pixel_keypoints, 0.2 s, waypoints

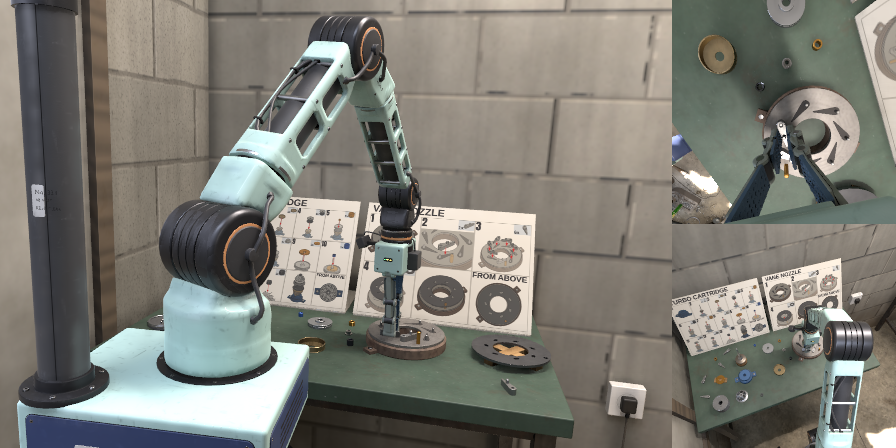R 116 212 1114, -3 98 18, 40 -15 90, 11. Base. Camera 452, 4 -98 -17

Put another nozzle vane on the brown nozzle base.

R557568500553653504555648496 B500500500
